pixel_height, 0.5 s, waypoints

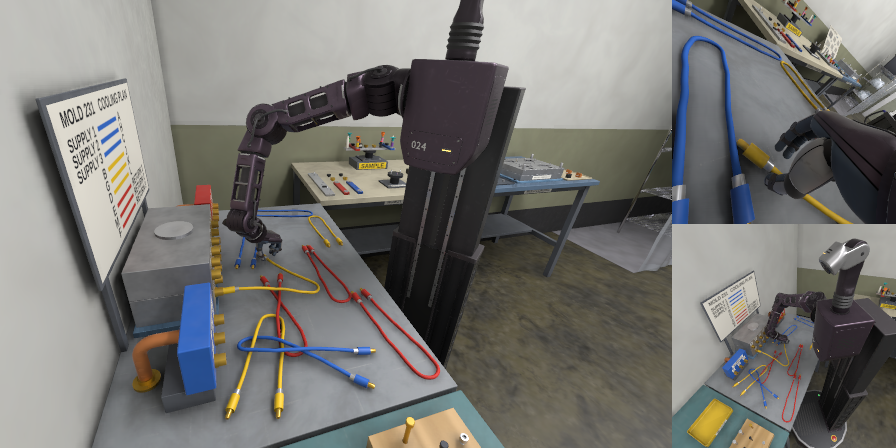R -182 547 865, -2 99 11, 59 -7 80, 26, tips 13 20 104, 20 59 105, 5 59 105, -8 34 56, -18 33 50. Base. Camera 572, 3 44 90, 100 -7 0

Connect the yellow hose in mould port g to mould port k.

R267257012500500500499t500500500i500500500m500500500r500500500l500499499 B500500500
